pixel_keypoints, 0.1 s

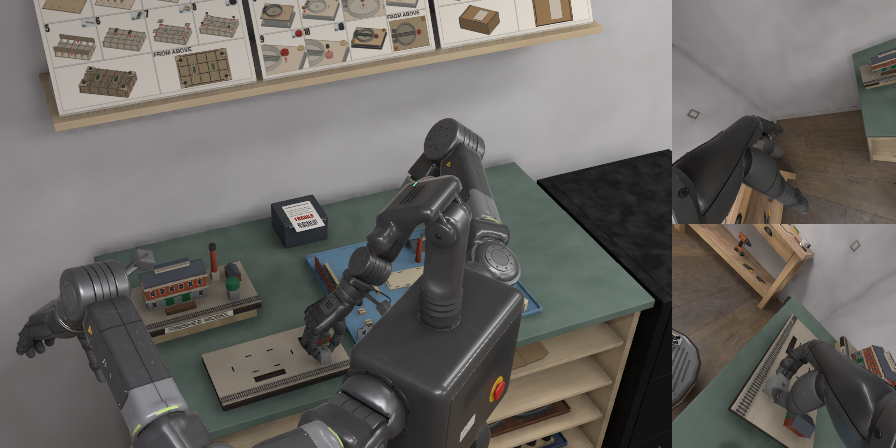R -27 274 1957, -6 78 63, -89 24 -39, 17, tips 16 32 124, 23 64 125, 6 63 125, -9 40 58, -20 38 54. L -385 196 1314, -1 80 60, 83 35 -45, 96, tips 15 12 123, 21 -106 124, 4 -106 125, -13 -107 122, -28 -104 102. Base. Camera 1454, 1 -80 -60

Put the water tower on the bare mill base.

R490629501491685499482690502t500509498i500497499m500495498r500500500l501500500 L223606500 B500500500
